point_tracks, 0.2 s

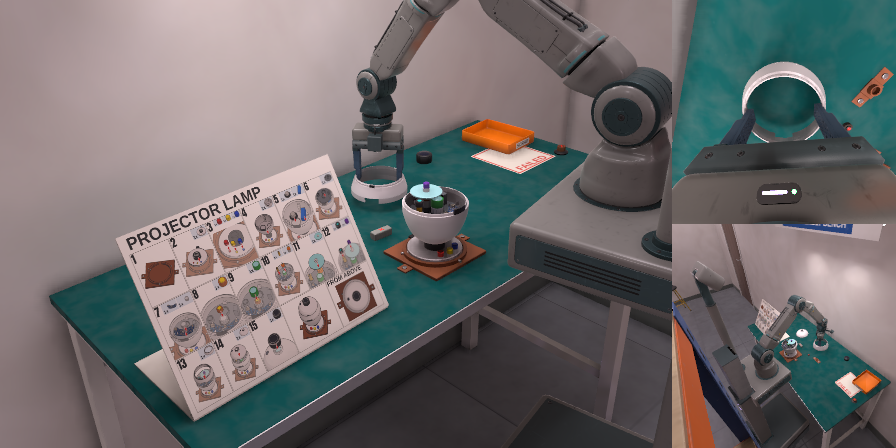R 100 -115 1710, 5 88 48, 97 7 -23, 85. Base. Camera 790, -5 -88 -48
0: (376.7, 125.6, 1.652)
1: (355.9, 172.6, 1.722)
2: (400.2, 174.9, 1.698)
base: (0.000, 0.000, 0.000)

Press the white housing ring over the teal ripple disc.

0: (380.4, 112.8, 1.614)
1: (356.7, 162.2, 1.680)
2: (406.5, 162.8, 1.663)
